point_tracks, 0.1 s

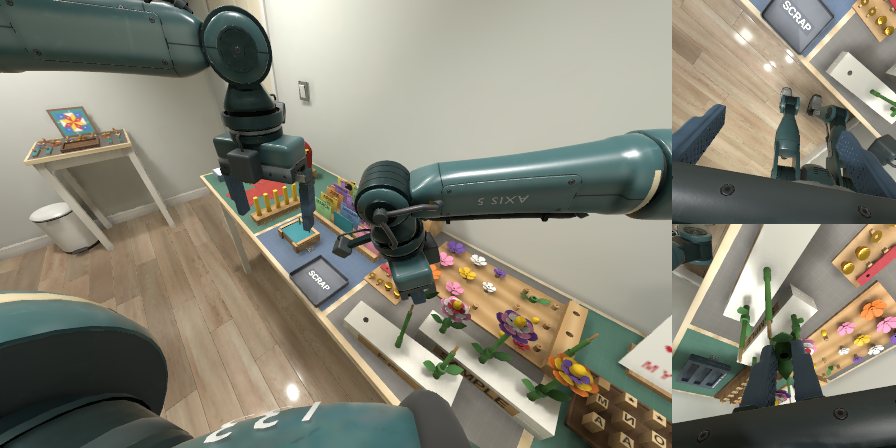R 137 114 383, 39 71 58, -4 -62 78, 16. L -99 -17 360, 0 79 62, 94 21 -26, 110. Base. Camera 550, 0 -79 -62
0: (399.6, 243.5, 0.313)
1: (418.4, 299.1, 0.369)
2: (411.7, 281.2, 0.397)
10: (257.2, 136.2, 0.286)
11: (310.1, 221.0, 0.343)
12: (239.7, 205.1, 0.378)
base: (0.000, 0.000, 0.000)

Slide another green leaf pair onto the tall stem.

0: (397.6, 250.7, 0.308)
1: (416.8, 305.5, 0.365)
2: (410.5, 287.9, 0.391)
10: (257.2, 136.4, 0.286)
11: (310.1, 221.1, 0.343)
12: (239.8, 205.2, 0.378)
